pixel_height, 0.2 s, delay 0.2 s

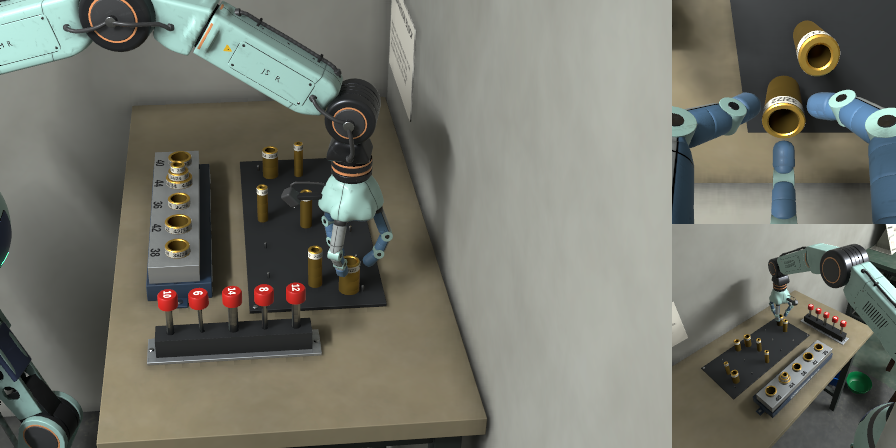R 32 969 1412, 0 100 0, 40 0 91, 39, tips 0 -28 146, 24 14 147, -24 14 146. Base. Camera 1028, 1 54 84, 100 -1 0

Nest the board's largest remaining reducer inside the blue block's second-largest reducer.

R349260054500500500475t500506500i493496500m507496500
